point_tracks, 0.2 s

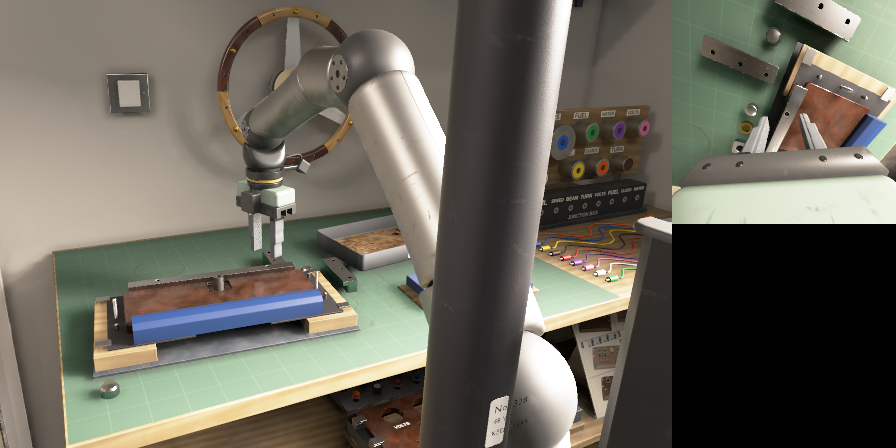R -132 43 1059, -3 95 33, 76 23 -61, 44. Base. Camera 1333, 2 -95 -32
0: (264.0, 184.1, 1.020)
1: (253.7, 241.5, 1.078)
2: (276.8, 250.2, 1.039)
base: (0.000, 0.000, 0.000)

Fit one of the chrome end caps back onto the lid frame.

0: (290.4, 183.7, 1.043)
1: (275.2, 241.8, 1.091)
2: (305.9, 246.4, 1.072)
